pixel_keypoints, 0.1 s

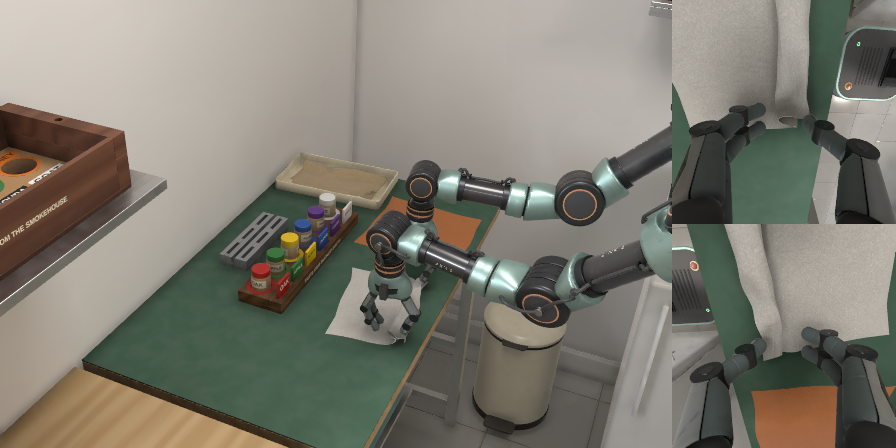R 172 110 1814, -6 86 51, -91 -26 33, 38, tips 0 -28 146, 12 27 147, -12 27 147. L 113 208 1660, 5 81 59, 91 21 -36, 41, tips 0 29 145, 12 -28 147, -12 -28 147. Base. Camera 1106, 2 -84 -54

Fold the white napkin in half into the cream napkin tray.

R580503501585576502563566500t500499499i500500500m500500500 L553583500567655500540643500t500500500i500500500m500500500 B500500500
